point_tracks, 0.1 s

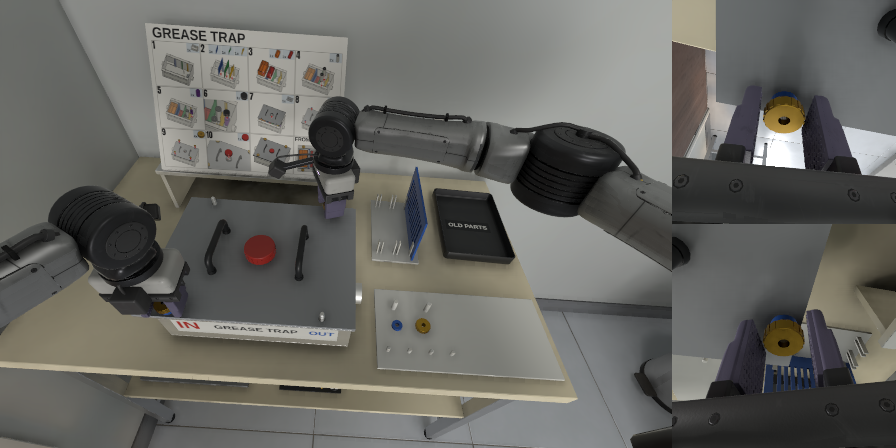R -10 -41 621, -6 66 75, -30 -72 62, 36. L -260 118 464, -5 66 75, 100 1 6, 36. Base. Camera 615, 6 -66 -75
0: (332.9, 153.5, 0.532)
1: (334.0, 212.6, 0.604)
2: (325.9, 193.5, 0.639)
10: (126.6, 254.4, 0.374)
11: (181.6, 301.1, 0.465)
12: (143.6, 301.2, 0.462)
base: (0.000, 0.000, 0.000)

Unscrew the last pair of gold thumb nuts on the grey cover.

0: (332.8, 153.5, 0.532)
1: (326.8, 212.6, 0.603)
2: (332.8, 193.6, 0.640)
10: (126.9, 254.2, 0.374)
11: (176.4, 309.5, 0.456)
12: (149.4, 293.0, 0.471)
